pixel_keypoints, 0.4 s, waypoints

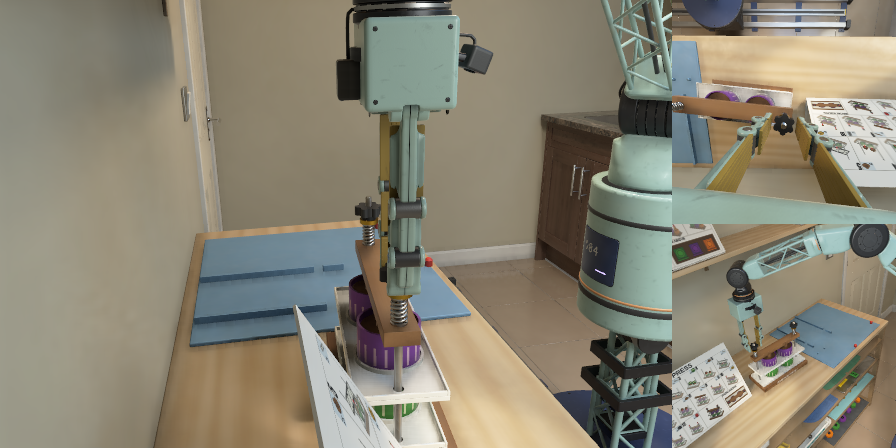R 67 38 583, 3 94 33, 4 33 -94, 48. Camera 486, -3 -95 -32

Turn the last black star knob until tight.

R563385500558539487566567514
